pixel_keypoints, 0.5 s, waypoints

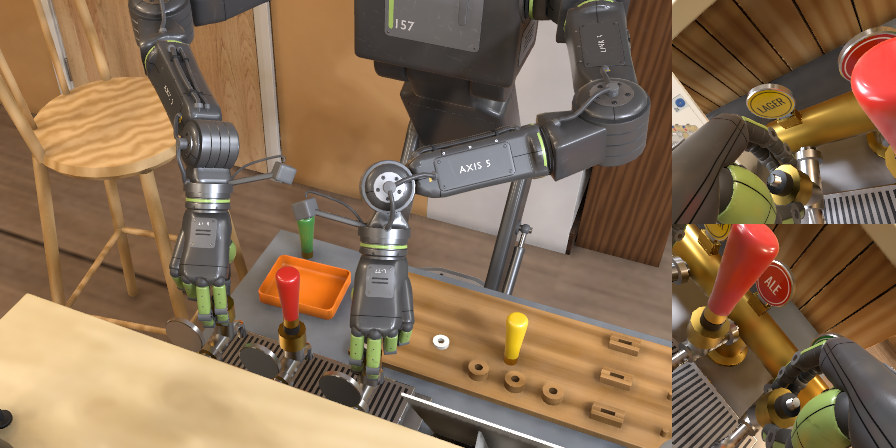R -159 112 1151, 2 75 66, -9 65 -75, 30, tips 15 25 124, 24 69 126, 6 70 125, -10 43 56, -22 42 51. L 40 169 1080, 1 76 65, 9 -65 76, 29, tips 13 -24 124, 24 -68 125, 6 -69 125, -10 -43 56, -22 -42 51. Base. Camera 985, -2 -76 -65

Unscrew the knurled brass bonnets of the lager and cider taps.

R374522500379608493391630507t501530489i499484496m500486495r500499500l501499500 L530592499521679492537703506t506470489i498515495m500516494r500501500l500500500 B500500500
